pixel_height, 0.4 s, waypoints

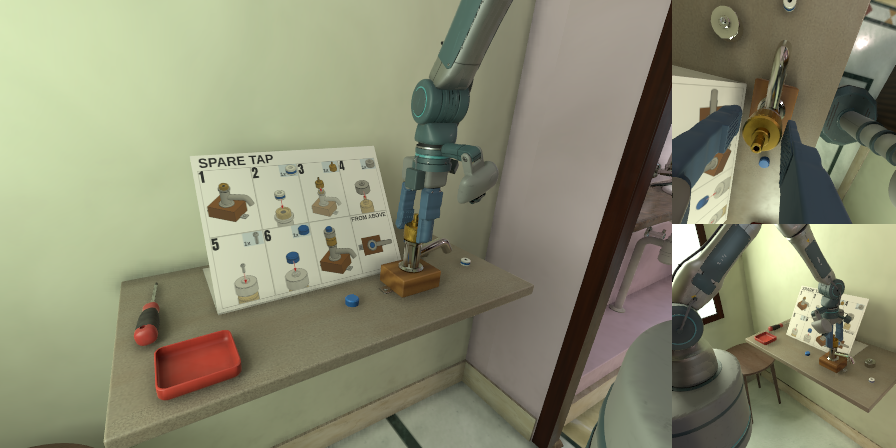R 177 257 624, 0 100 0, 42 0 -91, 52. Base. Camera 381, 1 36 93, 100 -2 0

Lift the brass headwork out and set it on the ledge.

R410234123499604499500 B500500500
